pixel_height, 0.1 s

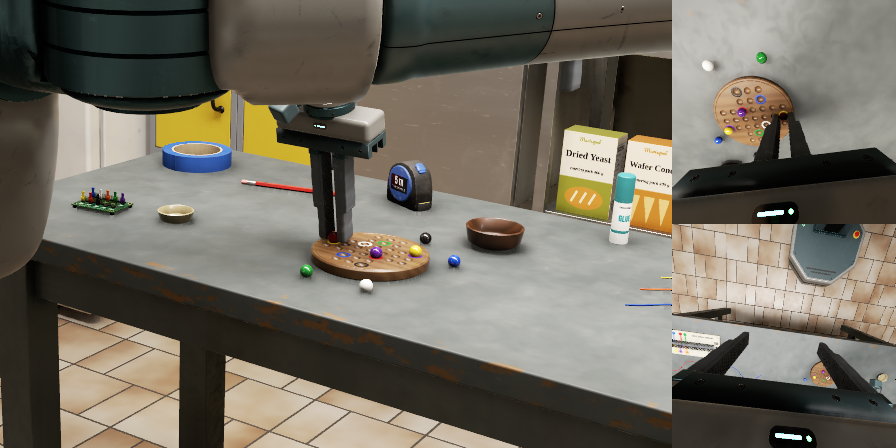R 151 158 995, 0 100 0, -86 0 52, 128. L 21 435 1365, 10 98 18, -87 0 48, 15. Camera 467, 1 30 95, 100 -5 0

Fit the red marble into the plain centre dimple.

R495065309500500500500 L338216048500500500497
